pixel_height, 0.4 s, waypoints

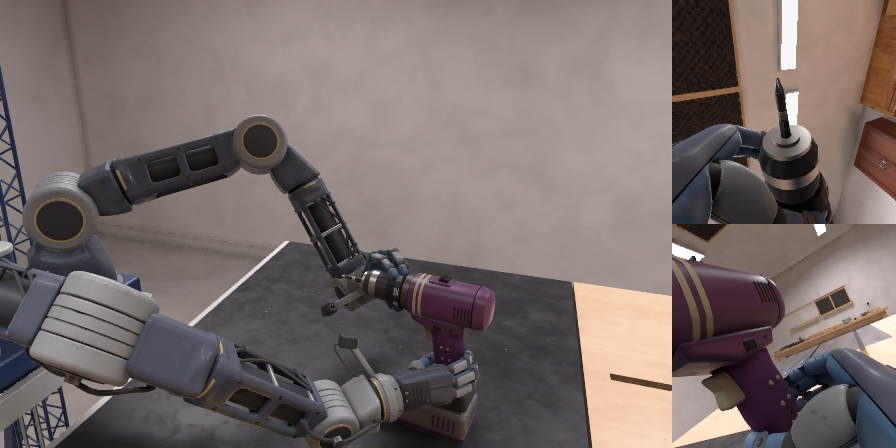R 176 479 715, 53 11 84, 83 -28 -49, 39, tips 12 13 104, 17 65 105, 3 64 105, -10 63 102. L 96 385 760, 37 7 -93, 5 99 9, 45, tips 13 -10 105, 20 -67 105, 5 -69 105, -9 -34 53. Camera 600, 0 35 94, 100 -1 0

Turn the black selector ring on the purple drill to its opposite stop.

R449358121500500500485t501533489i500481495m500490498r500494499 L396287216539500478485t502465490i498518496m499520494r500500497
